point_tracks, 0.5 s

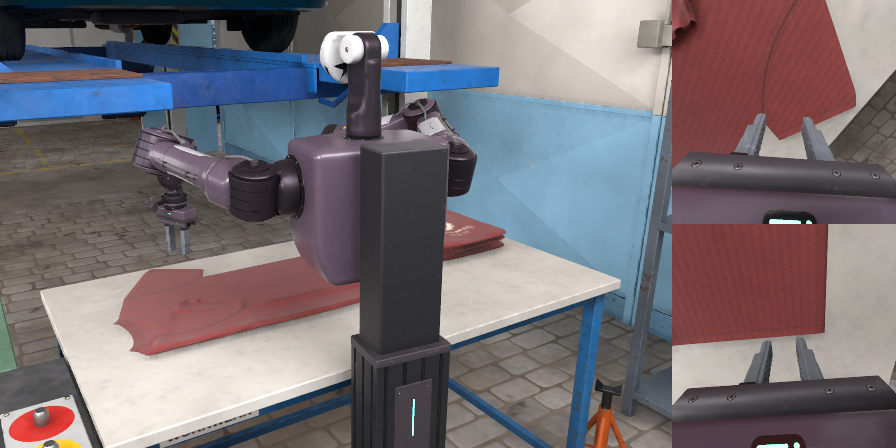R -4 18 1899, 0 95 30, -52 -25 82, 29. L -436 68 1744, 0 95 30, -83 -16 53, 44. Base. Camera 681, 0 -95 -30
0: (333.5, 190.6, 1.863)
1: (337.7, 231.3, 1.879)
2: (329.4, 227.0, 1.919)
10: (174.4, 205.7, 1.707)
11: (170.0, 245.2, 1.761)
12: (186.0, 249.5, 1.727)
base: (0.000, 0.000, 0.000)

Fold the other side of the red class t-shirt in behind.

0: (332.7, 191.5, 1.869)
1: (337.2, 232.1, 1.883)
2: (328.4, 227.6, 1.925)
10: (174.2, 206.9, 1.715)
11: (169.0, 245.8, 1.769)
12: (183.1, 251.1, 1.730)
